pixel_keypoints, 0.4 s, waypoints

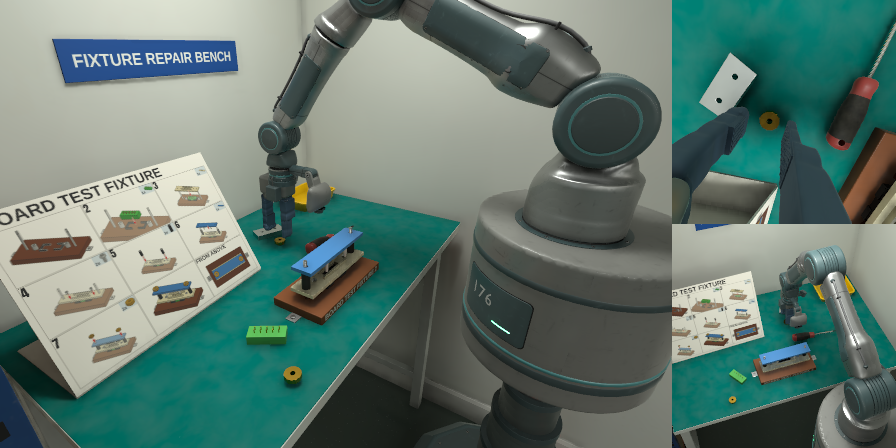R -132 19 978, 0 90 43, 83 24 -49, 44. Base. Camera 483, 0 -90 -43

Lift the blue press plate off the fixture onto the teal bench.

R471414354459483371488496353 B500500500
